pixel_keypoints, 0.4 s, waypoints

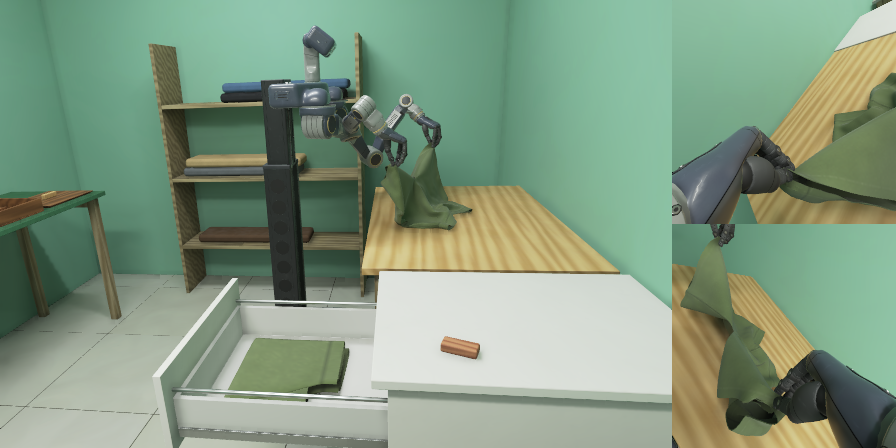R 221 -228 1661, 8 95 31, 97 -15 19, 0, tips 15 39 125, 21 52 126, 3 51 126, -12 47 122, -28 49 109. L 447 -368 2082, 15 96 22, -81 -1 59, 0, tips 13 -44 125, 22 -52 126, 4 -53 126, -12 -47 122, -28 -49 109. Base. Camera 747, -4 -95 -30

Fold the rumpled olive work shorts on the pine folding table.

R557358500t505534483i499481492m502489494r500500500l500500500 L592341500593381500597380500t506467484i497519491m501512494r500500500l500500500 B500500500
